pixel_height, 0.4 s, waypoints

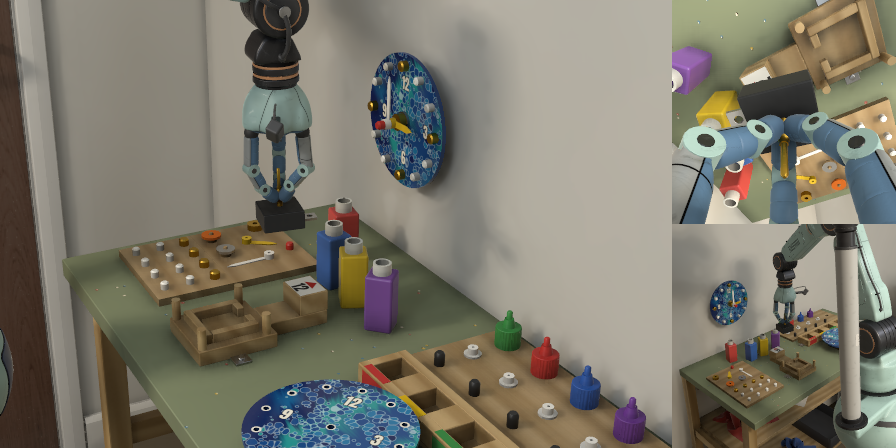R -72 570 1389, 1 100 0, -88 1 48, 1, tips 0 -8 146, 7 4 146, -8 4 146. Base. Camera 779, 0 41 91, 100 -1 0

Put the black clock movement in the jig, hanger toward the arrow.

R221221177500474501517t500520487i475486479m525485480 B500500500
